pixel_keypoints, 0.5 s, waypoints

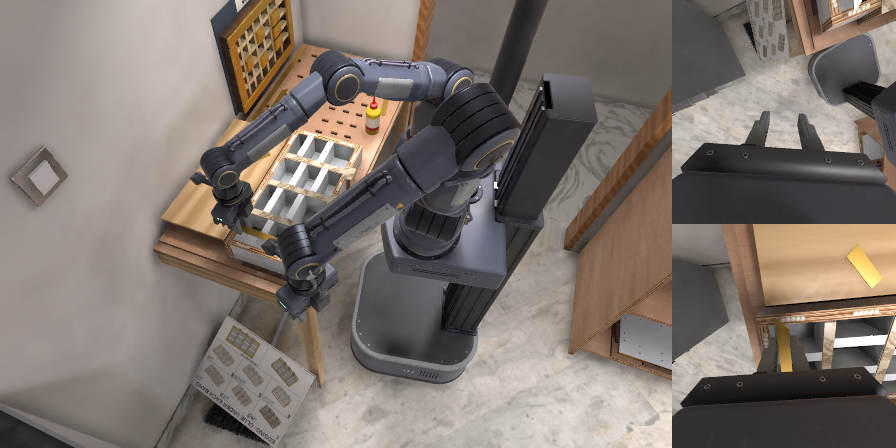R -243 5 1136, 2 56 83, 37 -77 51, 17. L -49 168 888, 2 56 83, 72 -58 37, 40. Base. Camera 1879, -2 -56 -83

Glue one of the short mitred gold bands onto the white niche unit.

R390482496398530498403516494 L470583500 B500500500
